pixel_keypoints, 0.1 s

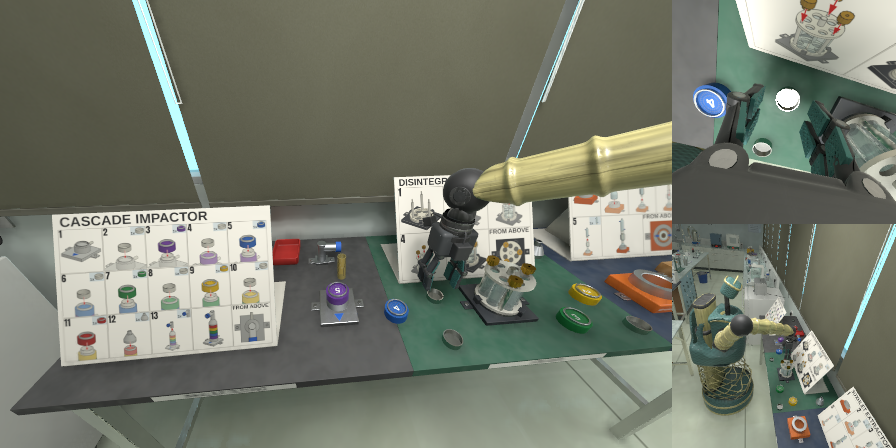R 255 134 557, -1 86 51, 100 -4 9, 58. Base. Camera 472, 0 -86 -51

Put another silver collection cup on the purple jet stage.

R615523510587584510617580508 B500500500
